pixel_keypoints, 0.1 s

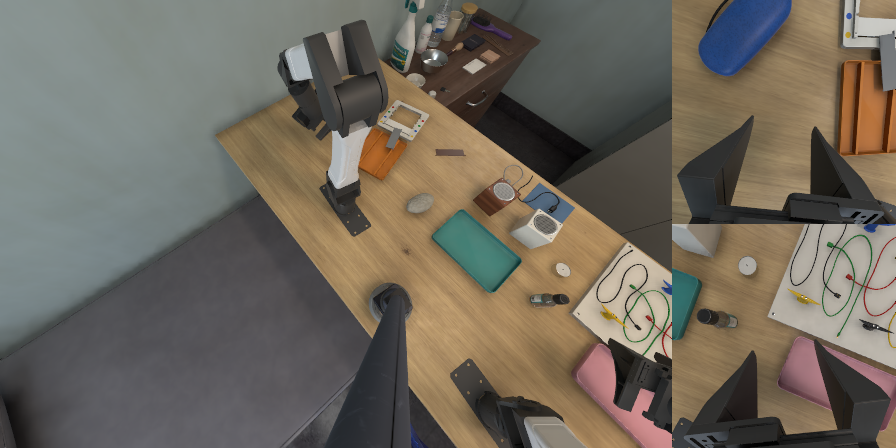R 599 252 444, 21 -4 98, 95 26 -19, 75. L -11 -350 732, 27 13 95, 69 66 -29, 75. Camera 620, 0 -38 -92

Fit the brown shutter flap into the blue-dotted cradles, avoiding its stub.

hold
